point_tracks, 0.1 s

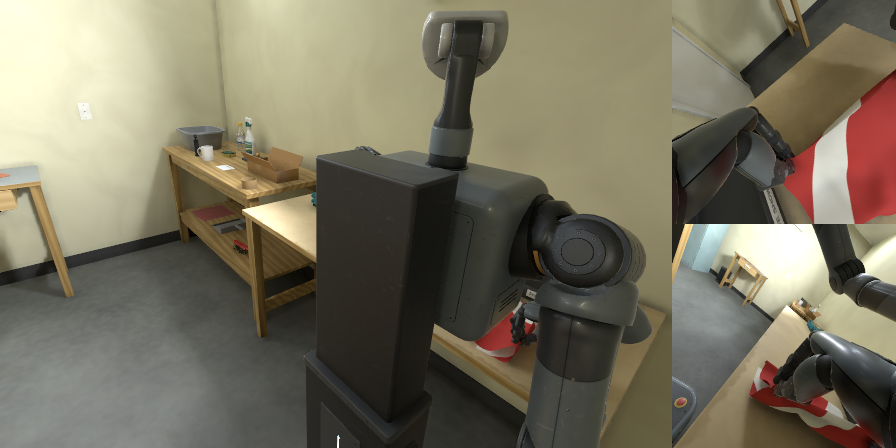R 438 274 843, -23 76 61, -60 -60 53, 0, tips 15 36 125, 23 47 124, 6 48 125, -13 48 121. L 606 223 973, -23 76 61, -60 -60 53, 0, tips 16 -33 122, 23 -45 123, 6 -44 123, -13 -48 121. Base. Camera 1448, 2 -92 -40
0: (546.7, 306.1, 0.770)
1: (520.6, 340.1, 0.838)
2: (513.3, 333.7, 0.848)
3: (0.015, 0.036, 0.125)
4: (0.023, 0.047, 0.124)
5: (0.006, 0.048, 0.125)
6: (-0.013, 0.048, 0.121)
10: (581.7, 274.4, 0.900)
11: (550.0, 300.9, 0.978)
12: (556.7, 306.1, 0.967)
13: (0.016, -0.033, 0.122)
14: (0.023, -0.045, 0.123)
15: (0.006, -0.044, 0.123)
16: (-0.013, -0.048, 0.121)
base: (0.000, 0.000, 0.000)

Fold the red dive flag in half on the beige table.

0: (554.5, 316.8, 0.763)
1: (525.6, 348.6, 0.833)
2: (518.4, 341.8, 0.843)
3: (0.022, 0.077, 0.104)
4: (0.021, 0.027, 0.114)
5: (0.006, 0.037, 0.119)
6: (-0.013, 0.047, 0.121)
10: (588.9, 283.1, 0.892)
11: (554.7, 307.5, 0.972)
12: (561.3, 313.0, 0.962)
13: (0.020, -0.062, 0.109)
14: (0.022, -0.028, 0.114)
15: (0.006, -0.037, 0.118)
16: (-0.013, -0.047, 0.121)
